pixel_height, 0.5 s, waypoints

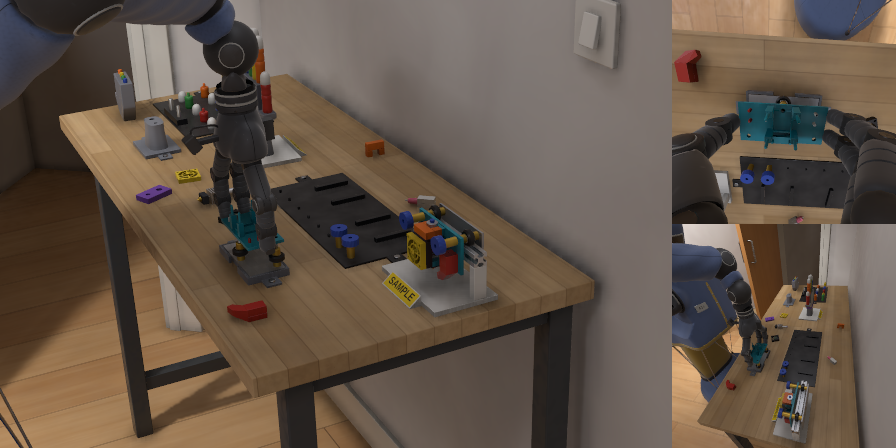R -162 691 1495, 2 100 -1, -42 1 91, 112, tips 0 -70 177, 15 64 178, -15 64 178. Base. Camera 759, -2 42 91, 100 5 0

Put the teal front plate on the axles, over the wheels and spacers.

R249224063500500501485t500507500i500495500m500495500 B500501500
